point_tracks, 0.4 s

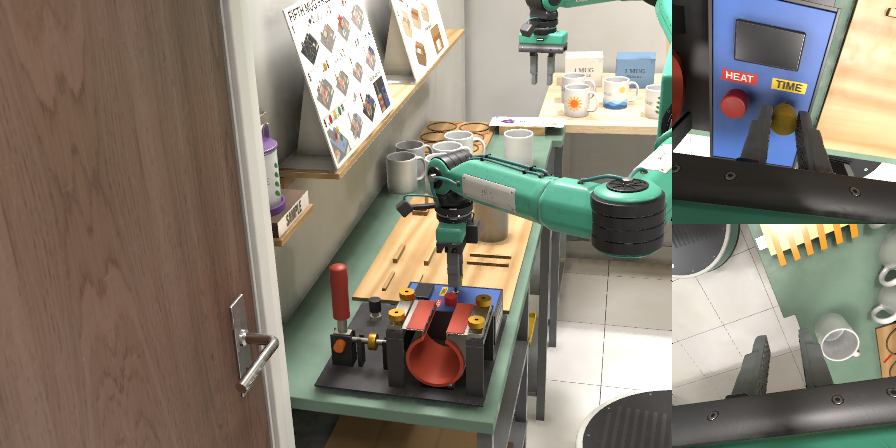R 522 -366 2193, 7 91 40, -89 -13 45, 28. L 224 99 1621, 8 92 39, 30 -39 87, 23. Base. Camera 849, -7 -92 -39
0: (542.3, 31.1, 2.145)
1: (550.5, 79.1, 2.182)
2: (531.8, 78.1, 2.204)
10: (453.1, 216.8, 1.574)
11: (456.5, 270.9, 1.640)
12: (452.5, 281.0, 1.603)
base: (0.000, 0.000, 0.000)

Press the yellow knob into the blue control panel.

0: (542.4, 31.0, 2.145)
1: (550.5, 79.1, 2.182)
2: (531.9, 78.1, 2.204)
10: (453.3, 220.5, 1.577)
11: (455.6, 276.9, 1.633)
12: (453.7, 281.7, 1.615)
